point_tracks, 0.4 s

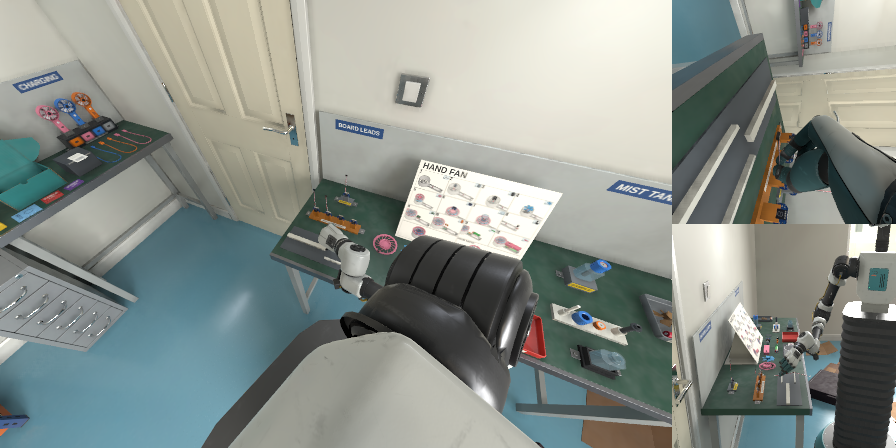R -8 48 830, 20 -11 97, -91 -40 14, 0, tips 15 39 124, 16 53 126, 6 44 68, -10 41 61, -21 40 55. Base. Head -48 52. Camera 1540, 0 -61 -79
0: (325.0, 242.4, 0.713)
1: (335.3, 237.1, 0.829)
2: (330.4, 234.9, 0.831)
3: (0.015, 0.039, 0.124)
4: (0.016, 0.053, 0.126)
5: (0.006, 0.044, 0.068)
6: (-0.010, 0.041, 0.061)
7: (-0.021, 0.040, 0.055)
base: (0.000, 0.000, 0.000)
head: (-0.838, 0.908)

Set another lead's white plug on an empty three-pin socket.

0: (331.6, 219.7, 0.707)
1: (337.1, 226.6, 0.824)
2: (332.1, 224.5, 0.827)
3: (0.015, 0.043, 0.123)
4: (0.017, 0.050, 0.125)
